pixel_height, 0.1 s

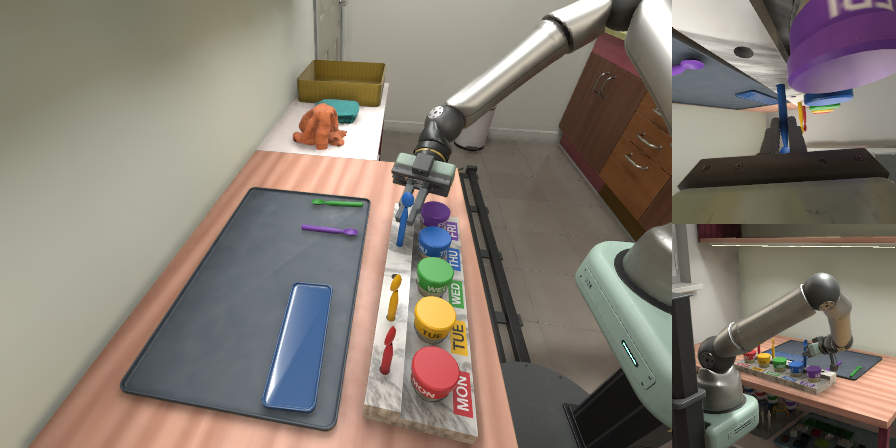R 132 384 493, -41 47 -78, 89 0 -47, 11. Base. Camera 491, 0 63 77, 100 -1 0

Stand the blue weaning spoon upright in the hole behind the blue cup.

R404221094500500500497
